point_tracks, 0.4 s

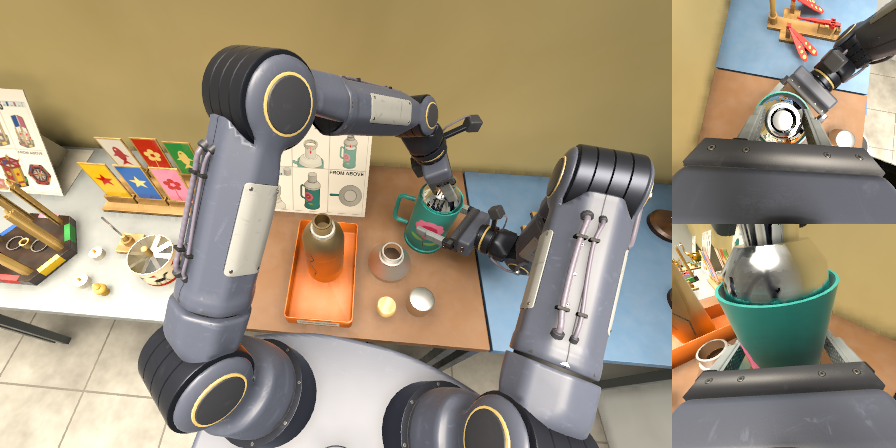R 249 -19 828, -73 -39 56, 65 -64 40, 103. L 250 -87 722, 53 44 72, 1 85 -53, 53. Base. Head 13 58. Camera 798, 0 -53 -85
0: (478.5, 234.7, 0.760)
1: (419.2, 231.2, 0.803)
2: (445.0, 200.6, 0.853)
10: (430.1, 151.6, 0.636)
11: (450.7, 197.4, 0.703)
12: (444.4, 171.5, 0.741)
base: (0.000, 0.000, 0.000)
head: (0.226, 1.012)

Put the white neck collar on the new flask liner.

0: (478.4, 234.7, 0.761)
1: (420.3, 230.0, 0.806)
2: (444.0, 201.8, 0.851)
10: (435.0, 135.8, 0.601)
11: (457.1, 189.6, 0.663)
12: (448.5, 155.8, 0.712)
head: (0.223, 1.009)
